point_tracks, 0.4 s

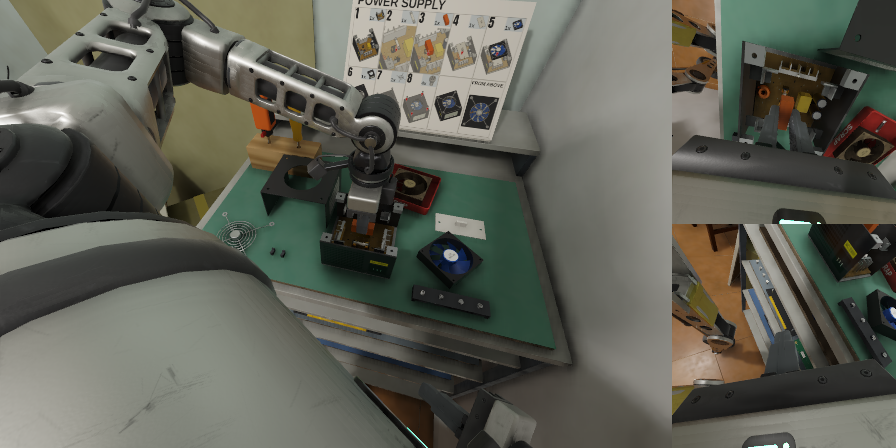R 142 258 402, -43 -10 90, 45 -88 12, 0. L 53 -2 518, 0 63 78, 25 -75 61, 16. Base. Head 44 51. Camera 504, 0 -63 -78
0: (509.4, 466.0, 0.294)
1: (425.8, 399.1, 0.401)
2: (431.2, 386.5, 0.403)
10: (368.3, 174.6, 0.424)
11: (364.0, 215.3, 0.528)
12: (360.6, 228.9, 0.507)
base: (0.000, 0.000, 0.000)
head: (0.766, 0.889)

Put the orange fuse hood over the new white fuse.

0: (509.4, 465.9, 0.294)
1: (425.8, 399.0, 0.401)
2: (431.2, 386.3, 0.403)
10: (365.0, 199.0, 0.468)
11: (361.1, 235.0, 0.567)
12: (359.3, 242.4, 0.555)
head: (0.764, 0.888)
